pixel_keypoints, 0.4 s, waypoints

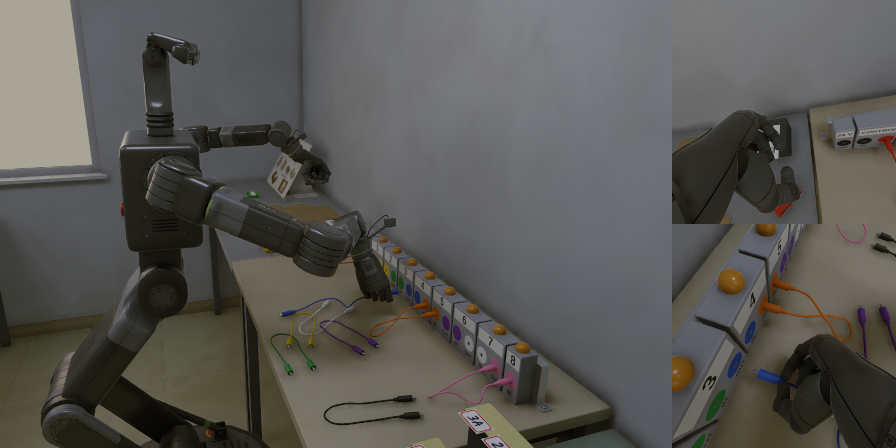R 136 196 1430, 29 67 68, 27 63 -73, 0, tips 18 39 106, 19 56 108, 6 44 65, -10 43 58, -22 42 53. L -61 -132 1816, 19 98 4, -78 18 -60, 13, tips 17 -27 107, 18 -67 108, 6 -43 74, -10 -41 66, -22 -39 59. Base. Camera 652, 1 -95 -30

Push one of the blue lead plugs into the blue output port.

R546563505555599505558607505t500503498i500496498m500500500r500500500l500500500 L475391500477443498486441502t500500500i500500500m500500500r500500500l500500499 B500500500
